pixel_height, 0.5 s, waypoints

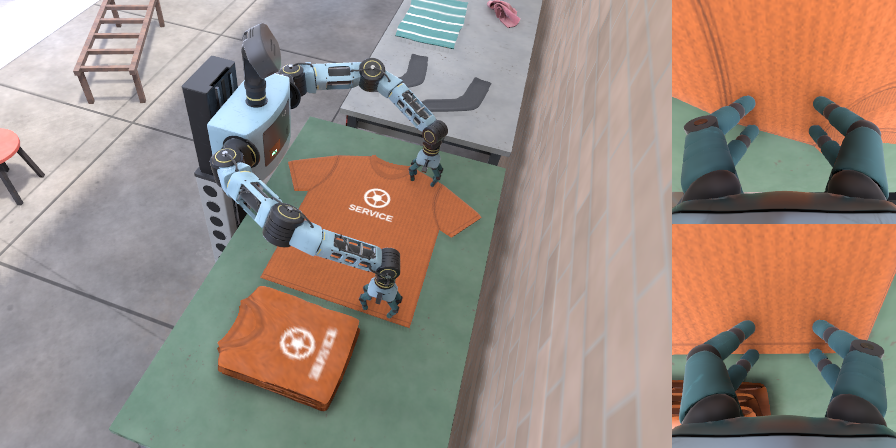R 191 1341 805, 0 100 0, 94 0 -35, 59, tips 19 -38 131, 19 38 131, -19 38 131, -19 -38 131. L 393 1341 1370, 0 100 0, -94 0 35, 60, tips 19 38 131, 19 -38 131, -19 -38 131, -19 38 131. Base. Camera 1366, 3 76 64, 100 -4 0

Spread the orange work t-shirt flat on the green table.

R378306016500500500501t500500500i500500500m500500500r500500500 L423178016500500500501t500500500i500499500m500499500r500501500 B500500500
